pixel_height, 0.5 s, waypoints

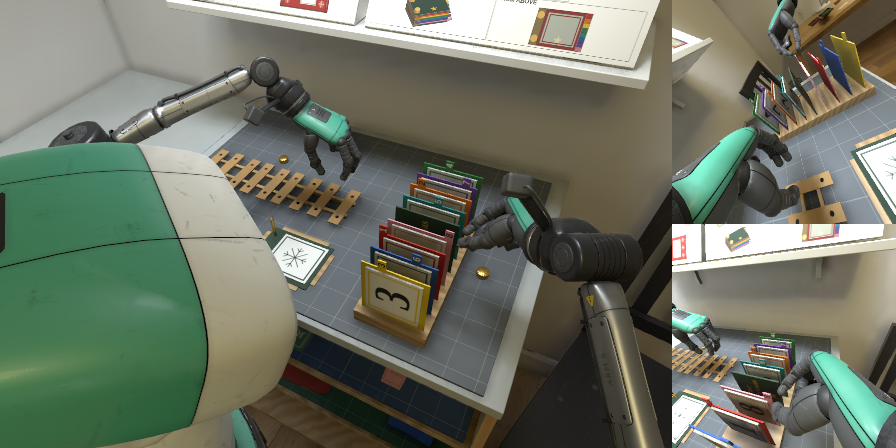R 170 492 451, -58 75 33, 48 -1 88, 4, tips 15 32 123, 16 57 124, 6 43 74, -10 40 65, -21 39 59. L -36 540 679, 7 100 -1, -95 7 30, 33, tips 15 -22 124, 24 -70 125, 6 -71 125, -9 -40 66, -21 -39 59. Base. Camera 667, -4 71 70, 100 6 0

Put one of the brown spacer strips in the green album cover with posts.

R463236167501500500498t500501501i499504501m500500500r500500501l500500501 L343189062502521508501t500500500i500499500m501500500r499500500l501500500 B500500500
